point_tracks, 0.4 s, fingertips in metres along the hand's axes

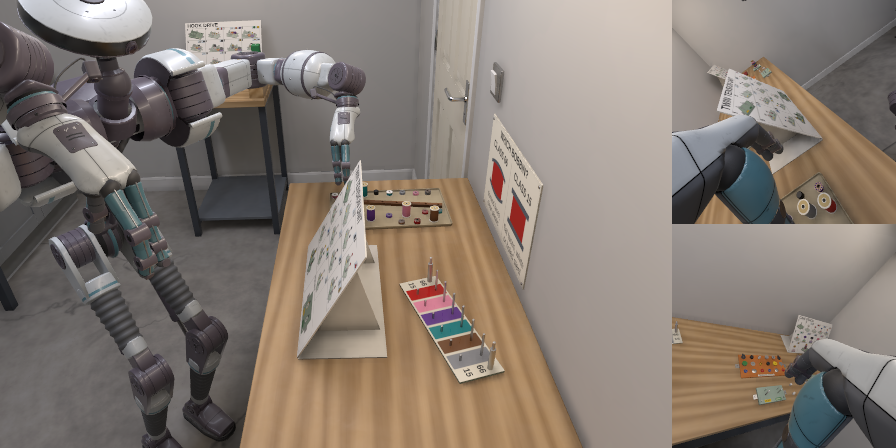R -279 20 693, 5 84 53, 77 31 -56, 119, tips 21 -14 152, 30 130 154, 6 130 155. L 18 -162 1522, 6 84 53, 4 -54 84, 119, tips 22 14 152, 30 -130 154, 6 -130 154. Base. Camera 1643, -4 -85 -53
0: (95.8, 154.6, 0.629)
1: (95.0, 222.0, 0.732)
2: (152.9, 256.5, 0.654)
3 thumb: (0.021, -0.014, 0.152)
4 index: (0.030, 0.130, 0.154)
5 middle: (0.006, 0.130, 0.155)
10: (338.9, 127.7, 1.458)
11: (342.1, 156.4, 1.581)
12: (340.4, 178.1, 1.464)
13 thumb: (0.022, 0.014, 0.152)
14 index: (0.030, -0.130, 0.154)
15 middle: (0.006, -0.130, 0.154)
base: (0.000, 0.000, 0.000)

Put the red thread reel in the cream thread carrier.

0: (96.1, 155.1, 0.629)
1: (95.2, 222.3, 0.732)
2: (153.1, 257.0, 0.654)
10: (333.6, 131.0, 1.466)
11: (336.5, 161.6, 1.585)
12: (334.0, 180.9, 1.464)
